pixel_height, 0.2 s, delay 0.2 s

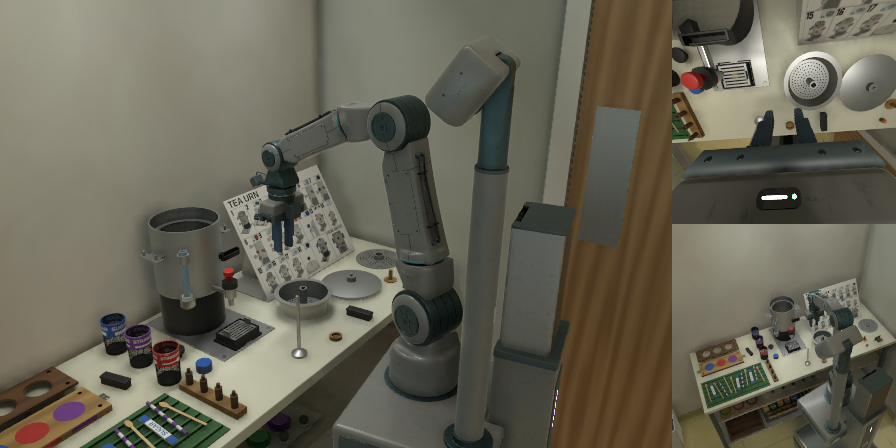R -132 627 1416, -1 100 0, 59 0 81, 29. Base. Camera 842, 0 38 93, 100 1 0

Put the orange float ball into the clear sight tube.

R318248181500500500500 B500500500
